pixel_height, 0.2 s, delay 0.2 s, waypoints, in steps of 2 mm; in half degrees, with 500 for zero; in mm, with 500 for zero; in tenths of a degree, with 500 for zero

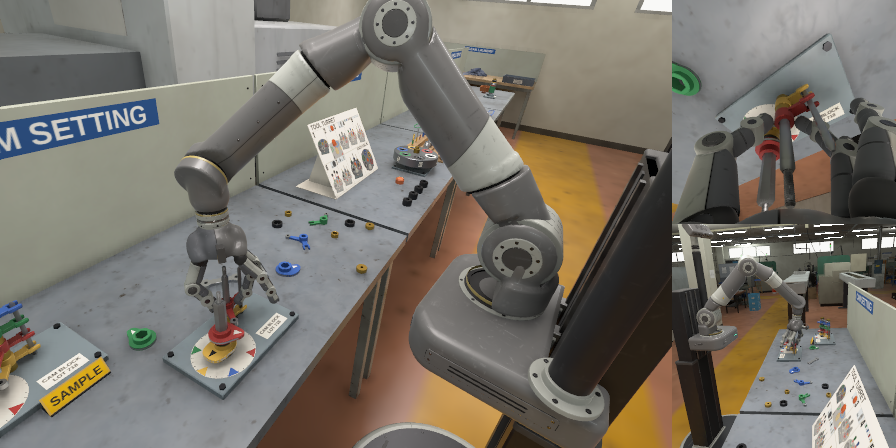R -187 542 591, 10 99 -10, 91 -5 41, 29, tips 0 -27 175, 30 95 176, 0 25 178, -30 95 176. Base. Camera 1482, 4 50 87, 100 -9 0

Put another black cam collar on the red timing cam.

R225292478500500500506t500498500i500519489m500503500r500522487 B501500500
